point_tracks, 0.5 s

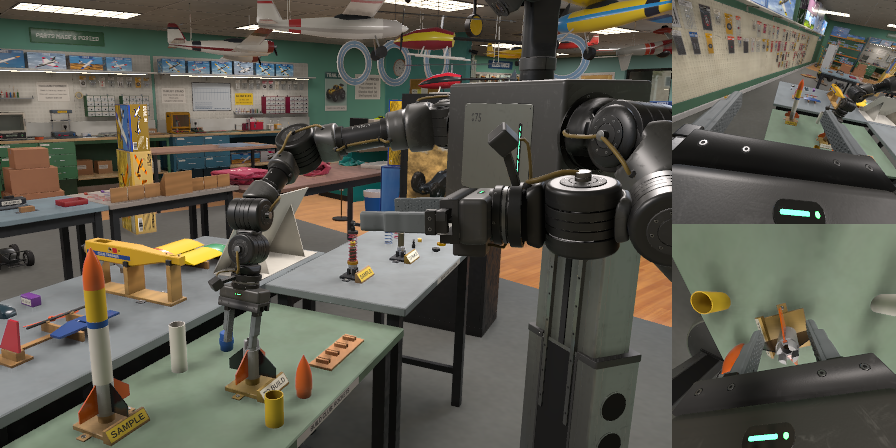R -218 263 1279, -10 99 4, -88 -11 46, 59. L 63 -13 662, -91 -2 41, 41 -16 90, 110. Base. Camera 668, 0 -98 -22
0: (244.4, 286.3, 1.274)
1: (253.5, 342.1, 1.261)
2: (225.6, 335.0, 1.298)
10: (493.2, 213.6, 0.613)
11: (404.7, 204.7, 0.721)
12: (369.1, 220.8, 0.604)
base: (0.000, 0.000, 0.000)

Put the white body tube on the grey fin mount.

0: (241.5, 273.0, 1.339)
1: (237.0, 326.6, 1.296)
2: (214.2, 317.4, 1.349)
10: (493.1, 213.2, 0.614)
11: (404.7, 204.4, 0.722)
12: (369.2, 220.4, 0.605)
